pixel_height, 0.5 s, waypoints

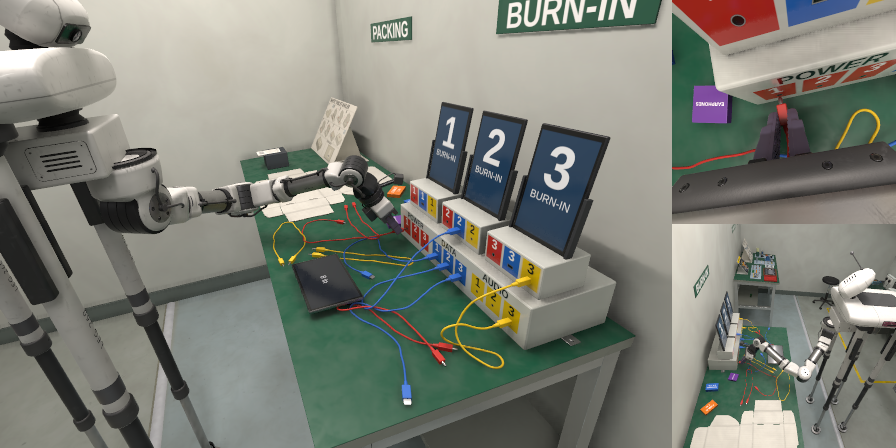R 125 498 935, 49 86 15, 29 0 -96, 11. Base. Camera 546, -4 45 89, 100 10 0

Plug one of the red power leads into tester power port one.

R399226048499500501489 B500500500
